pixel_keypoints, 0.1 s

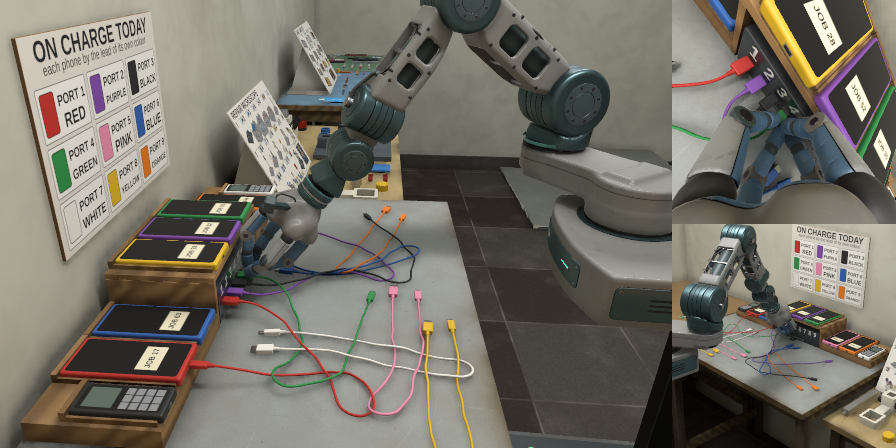R -147 68 984, -65 70 29, -11 -47 87, 11, tips 0 -20 159, 7 0 156, 0 10 157, -9 0 156. Base. Camera 530, 0 -91 -42

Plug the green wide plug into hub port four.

R454485500411560505411550495t500529482i468500474m500463471r534500473 B500500500
